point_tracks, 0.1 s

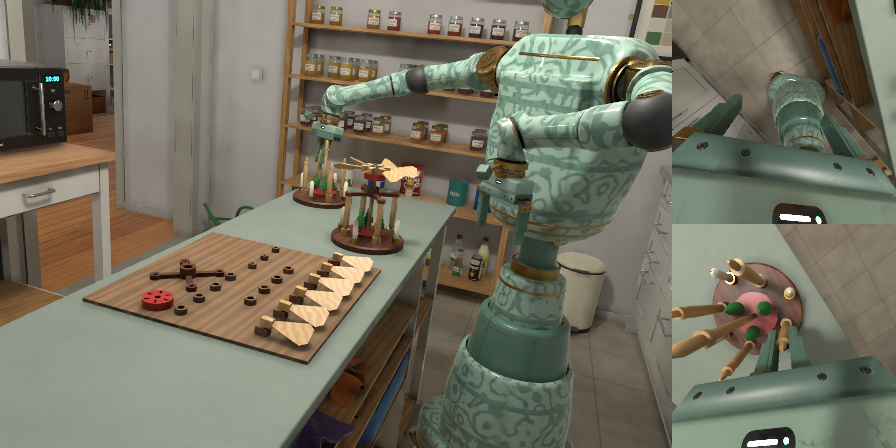R -54 -221 1913, -25 96 15, -69 -28 66, 15. L 350 12 1204, -9 95 31, -40 -31 86, 110. Base. Camera 504, 10 -95 -30
0: (327.6, 123.9, 1.895)
1: (322.6, 159.5, 1.902)
2: (315.7, 157.4, 1.925)
10: (507.8, 174.4, 1.167)
11: (479.0, 219.5, 1.260)
12: (518.2, 239.0, 1.148)
base: (0.000, 0.000, 0.000)

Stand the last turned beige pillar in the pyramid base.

0: (327.5, 125.8, 1.897)
1: (322.1, 161.3, 1.905)
2: (315.8, 159.4, 1.926)
10: (507.8, 174.4, 1.167)
11: (479.1, 219.4, 1.260)
12: (518.2, 239.0, 1.148)
